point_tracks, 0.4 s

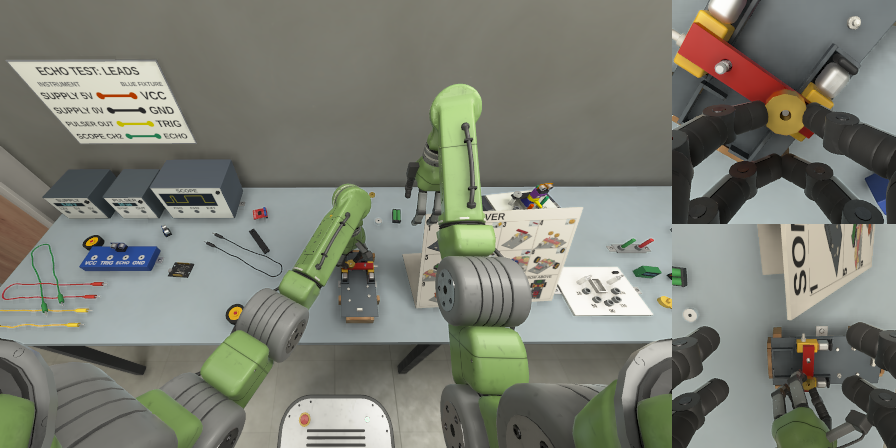R 209 -44 661, 0 62 79, 1 79 -62, 74, tips 18 -45 146, 18 45 147, -18 45 147, -18 -45 147. L 36 106 810, 0 62 78, -83 44 -35, 17, tips 18 17 145, 18 -16 145, -18 -6 145, -18 3 146. Base. Head 0 52. Camera 1582, 0 -62 -79
0: (431.4, 168.4, 0.566)
1: (414.2, 192.3, 0.690)
2: (421.9, 220.3, 0.631)
3: (0.018, -0.045, 0.146)
4: (0.018, 0.045, 0.147)
5: (-0.018, 0.045, 0.147)
6: (-0.018, -0.045, 0.147)
10: (348.0, 234.6, 0.715)
11: (341.6, 260.4, 0.803)
12: (351.4, 254.5, 0.816)
13: (0.018, 0.017, 0.145)
14: (0.018, -0.016, 0.145)
15: (-0.018, -0.006, 0.145)
16: (-0.018, 0.003, 0.146)
base: (0.000, 0.000, 0.000)
head: (0.000, 0.902)

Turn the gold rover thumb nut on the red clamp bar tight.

0: (431.3, 168.3, 0.566)
1: (414.1, 192.3, 0.690)
2: (421.8, 220.3, 0.631)
10: (348.5, 234.5, 0.716)
11: (343.7, 258.5, 0.807)
12: (350.1, 255.6, 0.814)
13: (0.018, -0.012, 0.129)
14: (0.019, 0.025, 0.119)
15: (-0.018, 0.034, 0.114)
16: (-0.018, -0.038, 0.111)
